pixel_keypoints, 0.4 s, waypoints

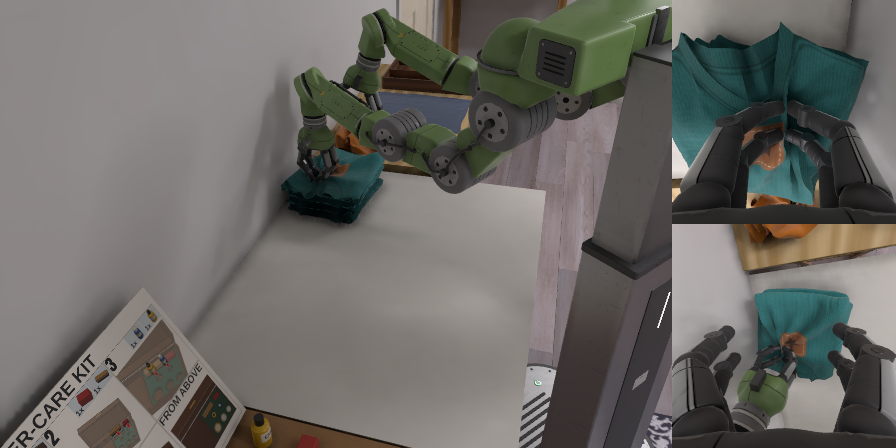R 40 -285 1652, -25 76 60, 88 44 -17, 110, tips 18 -63 147, 18 63 147, -18 62 147, -18 -63 147. L -45 -130 1654, 5 82 57, -91 -21 37, 0, tips 19 9 144, 18 -7 143, -18 -7 144, -18 9 144. Base. Camera 916, -5 -82 -57

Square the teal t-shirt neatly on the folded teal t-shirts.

R526280500492324501536356500t500500500i500501500m500500500r500500500 L478366501478425501484427501t500491496i500513494m500514494r500485493 B500500500
